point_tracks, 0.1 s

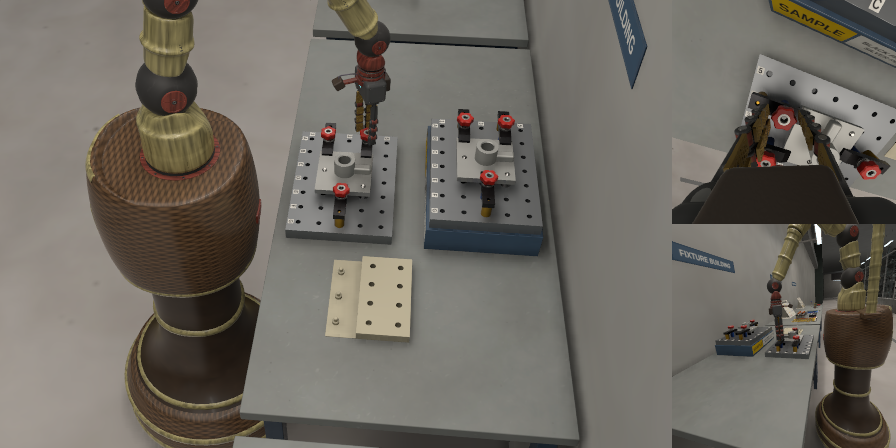R 81 -237 1979, -1 67 74, 30 71 -63, 47. Base. Camera 1427, 0 -67 -74
0: (368.8, 92.2, 1.890)
1: (362.7, 121.4, 2.000)
2: (371.4, 138.1, 1.958)
base: (0.000, 0.000, 0.000)

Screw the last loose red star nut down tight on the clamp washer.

0: (368.8, 92.0, 1.890)
1: (357.2, 123.7, 1.994)
2: (377.0, 135.6, 1.963)
